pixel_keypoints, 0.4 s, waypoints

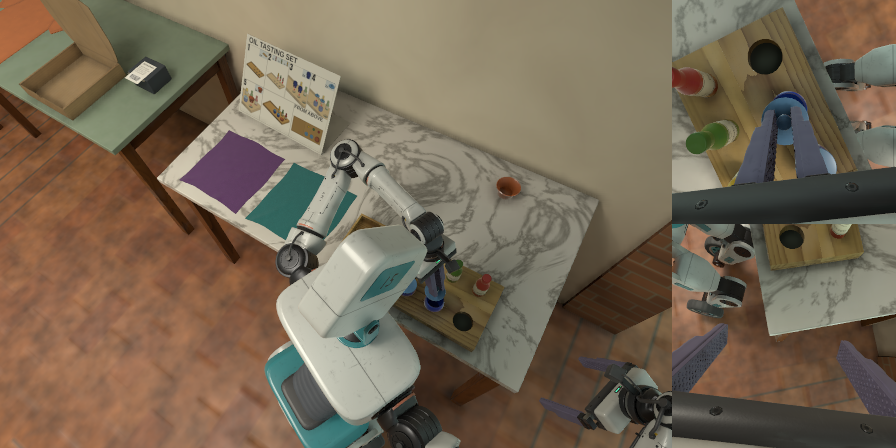R 518 357 940, -21 16 97, 78 -57 26, 128. L 278 179 1157, 26 66 71, -76 59 -26, 17. Base. Camera 1246, -6 -48 -87

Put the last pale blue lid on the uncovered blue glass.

R773754500 L595569520595611518602602516
